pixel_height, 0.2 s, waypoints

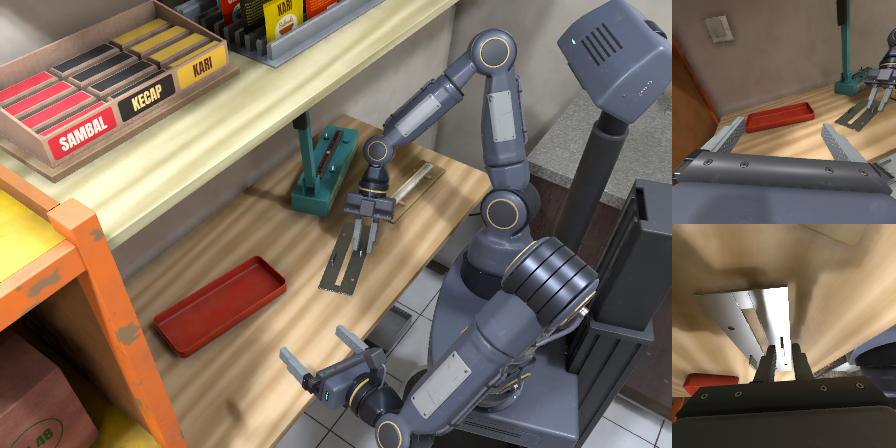R 66 976 922, -16 82 -55, 96 0 -28, 22. L -34 845 566, -62 13 78, 78 27 57, 110. Base. Camera 998, 0 70 71, 100 0 0

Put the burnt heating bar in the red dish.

R362240040 L314343153500500500500 B500500500
